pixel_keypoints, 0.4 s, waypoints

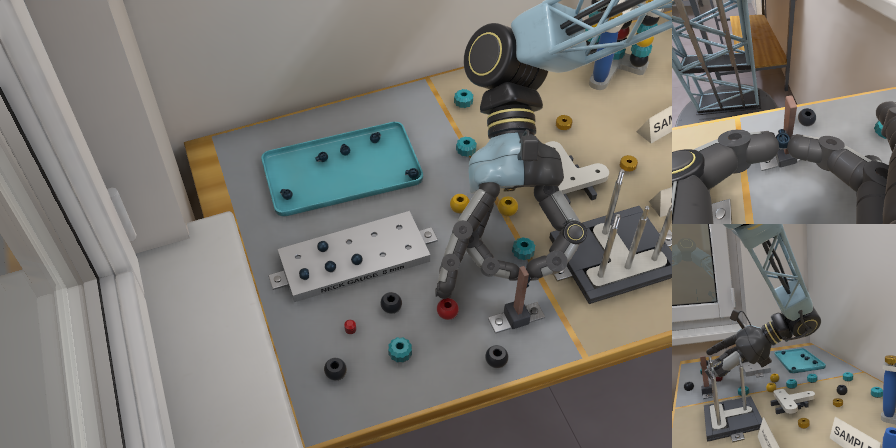R 227 64 1035, 3 98 -18, -100 5 6, 7, tips 0 -17 159, 30 95 176, 0 13 160, -30 94 177. Base. Camera 1715, -8 -62 -78

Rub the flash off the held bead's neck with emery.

R679418487695562487678562487t500511493i500500500m500484490r500500500 B500500500
